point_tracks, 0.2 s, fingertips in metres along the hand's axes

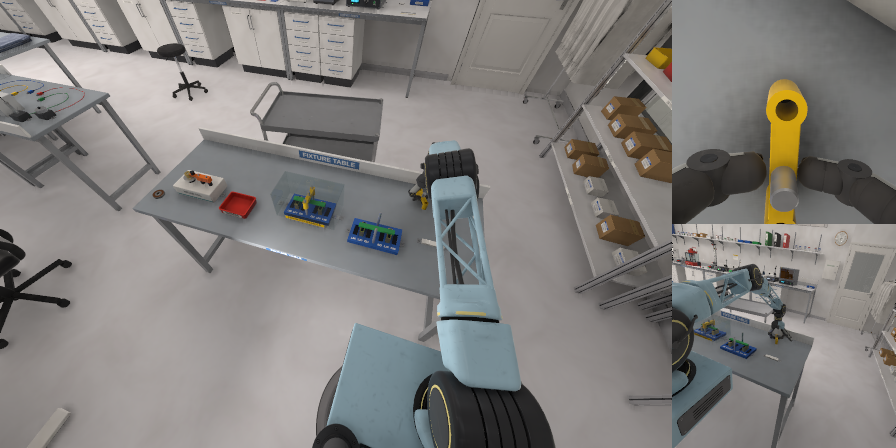R 441 -130 1257, 4 59 81, 99 -12 4, 21, tips 0 -24 158, 30 125 157, 0 20 160, -30 125 157. Base. Camera 964, 0 -59 -81
0: (428.1, 180.2, 1.160)
1: (417.9, 197.8, 1.256)
2: (425.7, 196.9, 1.258)
3 thumb: (0.000, -0.024, 0.158)
4 index: (0.030, 0.125, 0.157)
5 middle: (0.000, 0.020, 0.160)
6 ring: (-0.030, 0.125, 0.157)
base: (0.000, 0.000, 0.000)

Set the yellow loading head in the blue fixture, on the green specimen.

0: (428.1, 180.2, 1.160)
1: (418.6, 197.8, 1.256)
2: (425.0, 197.0, 1.257)
3 thumb: (0.000, -0.021, 0.158)
5 middle: (0.000, 0.015, 0.160)
